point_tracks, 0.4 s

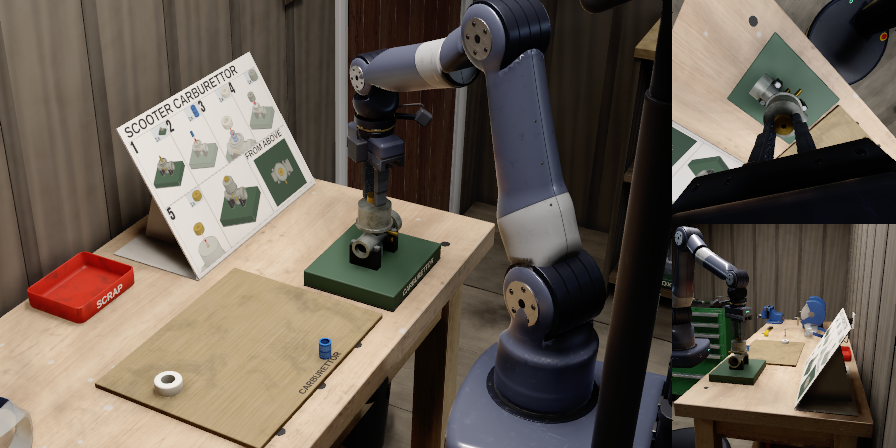R 66 -51 1819, 1 87 49, 50 43 -75, 27. Base. Camera 1017, 0 -87 -50
0: (374.4, 130.1, 1.760)
1: (366.4, 188.2, 1.836)
2: (380.7, 199.1, 1.801)
base: (0.000, 0.000, 0.000)

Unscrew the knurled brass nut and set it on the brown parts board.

0: (374.4, 129.3, 1.760)
1: (361.4, 192.5, 1.821)
2: (385.6, 193.4, 1.818)
